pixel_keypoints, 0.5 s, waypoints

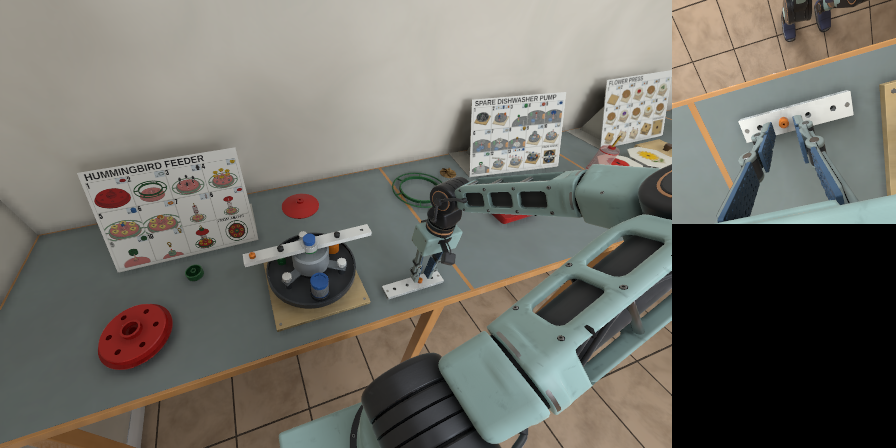R 242 138 814, -1 71 71, -95 21 -23, 30. Base. Camera 727, 0 -70 -71

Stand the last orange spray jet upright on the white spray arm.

R593537517586576511581579519 B500500500
